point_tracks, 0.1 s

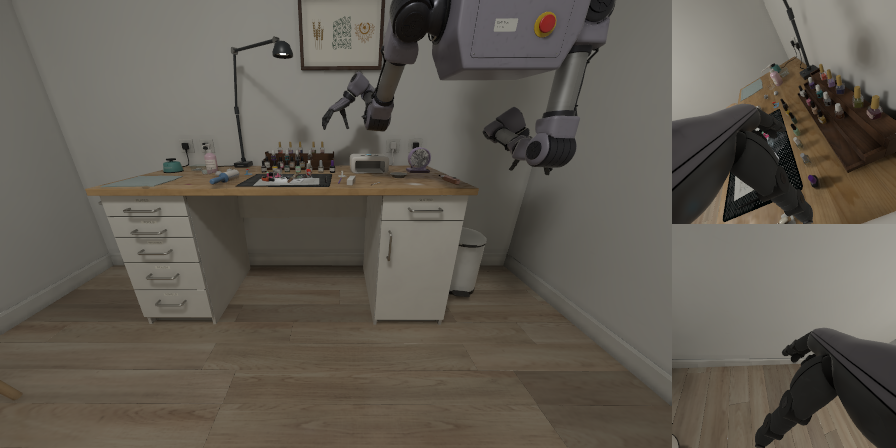R 798 -227 1013, 10 87 49, 82 21 -53, 96, tips 15 -12 123, 26 105 124, 5 106 125, -16 106 122, -40 102 103. L 1 -497 1250, -1 88 48, 100 -3 7, 96, tips 15 12 123, 26 -105 124, 5 -106 125, -16 -106 122, -40 -102 103. Base. Camera 982, 0 -93 -37
0: (536.8, 138.0, 0.954)
1: (511.0, 166.8, 1.044)
2: (545.8, 169.3, 0.982)
3: (0.015, -0.012, 0.123)
4: (0.026, 0.105, 0.124)
5: (0.005, 0.106, 0.125)
6: (-0.016, 0.106, 0.122)
7: (-0.040, 0.102, 0.103)
10: (335.3, 99.4, 1.193)
11: (346.4, 125.7, 1.254)
12: (323.7, 125.7, 1.247)
13: (0.015, 0.012, 0.123)
14: (0.026, -0.105, 0.124)
15: (0.005, -0.106, 0.125)
16: (-0.016, -0.106, 0.122)
17: (-0.040, -0.102, 0.103)
base: (0.000, 0.000, 0.000)

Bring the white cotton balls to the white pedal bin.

0: (536.6, 137.7, 0.954)
1: (510.8, 166.6, 1.044)
2: (545.6, 169.0, 0.983)
3: (0.015, -0.009, 0.124)
4: (0.026, 0.102, 0.125)
5: (0.005, 0.103, 0.125)
6: (-0.016, 0.103, 0.122)
7: (-0.039, 0.100, 0.104)
10: (335.6, 99.6, 1.192)
11: (346.8, 125.9, 1.253)
12: (324.2, 126.0, 1.247)
13: (0.015, 0.009, 0.124)
14: (0.026, -0.102, 0.125)
15: (0.005, -0.103, 0.125)
16: (-0.016, -0.102, 0.122)
17: (-0.039, -0.100, 0.104)
